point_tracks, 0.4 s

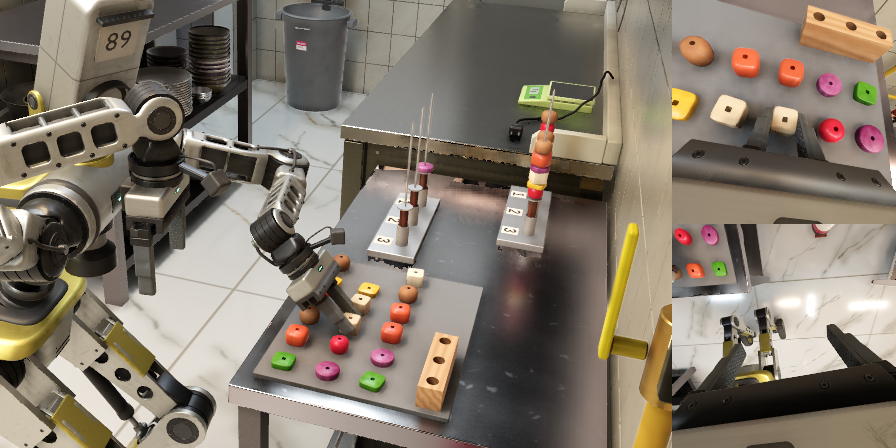R -229 50 1043, -5 89 46, -14 45 -88, 110. L 24 169 1375, 64 76 15, -31 42 -85, 31. Base. Camera 812, 5 -89 -46
0: (157.0, 177.9, 0.987)
1: (177.5, 237.7, 1.100)
2: (145.0, 286.4, 0.985)
10: (304.6, 268.1, 1.358)
11: (344.4, 327.5, 1.354)
12: (353.0, 312.1, 1.397)
base: (0.000, 0.000, 0.000)

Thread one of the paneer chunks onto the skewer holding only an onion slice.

0: (157.2, 177.9, 0.988)
1: (177.7, 237.7, 1.100)
2: (145.2, 286.4, 0.986)
10: (305.8, 243.0, 1.343)
11: (346.2, 302.7, 1.340)
12: (354.5, 288.6, 1.381)
